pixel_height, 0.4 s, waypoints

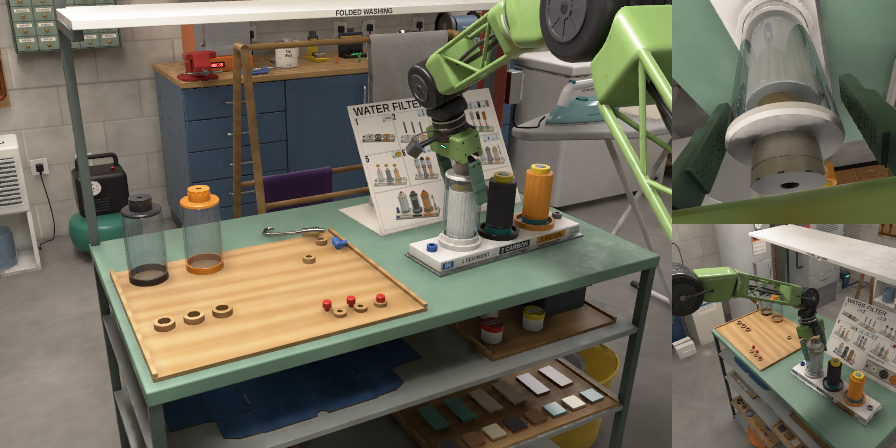R 257 449 1278, 29 95 14, -45 0 90, 92. Base. Camera 592, 0 38 93, 100 0 0

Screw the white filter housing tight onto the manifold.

R463188148481480532500 B500500500
